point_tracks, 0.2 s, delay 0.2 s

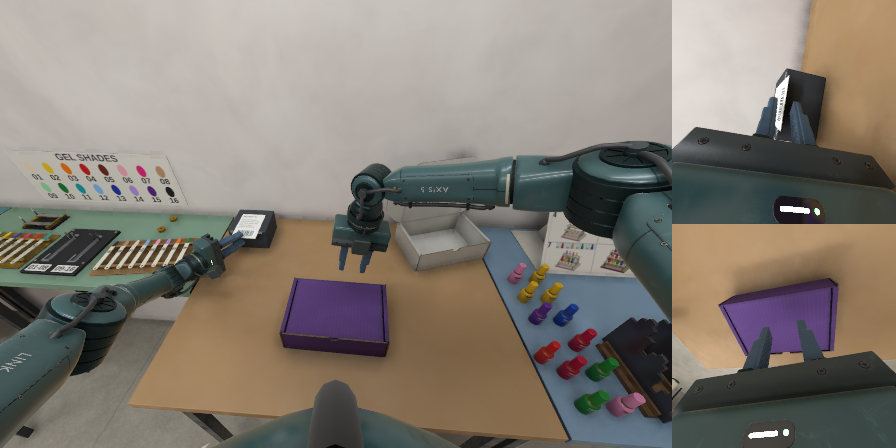R 37 92 588, -13 77 62, 99 14 4, 36. L -289 46 781, 57 -45 69, -5 82 57, 20. Base. Head 0 40. Camera 1434, 0 -77 -64
0: (362.0, 222.8, 0.513)
1: (339.2, 262.6, 0.587)
2: (363.8, 265.8, 0.589)
10: (200.7, 260.4, 0.698)
11: (239.0, 243.6, 0.792)
12: (236.8, 233.1, 0.770)
base: (0.000, 0.000, 0.000)
head: (-0.002, 0.699)

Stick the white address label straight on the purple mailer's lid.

0: (361.9, 222.8, 0.513)
1: (339.1, 262.6, 0.587)
2: (363.8, 265.8, 0.589)
10: (202.8, 258.7, 0.701)
11: (240.2, 239.6, 0.790)
12: (239.1, 234.3, 0.778)
